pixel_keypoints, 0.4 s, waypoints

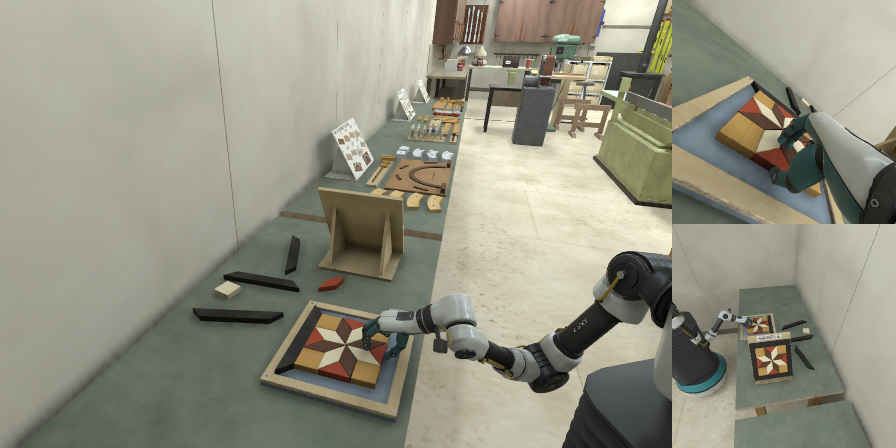R 104 310 985, -36 79 50, -89 -46 9, 39, tips 15 20 124, 23 74 125, 6 74 125, -10 40 65, -21 39 59. Base. Camera 745, 1 -90 -43

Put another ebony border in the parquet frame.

R563616495552674495533658497t500501500i500500500m500500500r500500500l500500501 B500500500
